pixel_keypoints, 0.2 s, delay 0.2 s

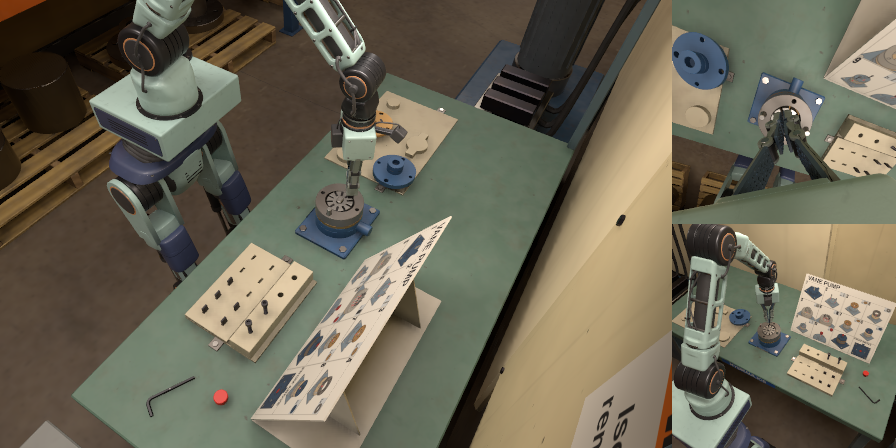R 36 -84 1084, -4 62 78, 8 78 -62, 3. Base. Camera 924, 4 -62 -78

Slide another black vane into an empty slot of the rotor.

R518381503514437501514446505 B500500500
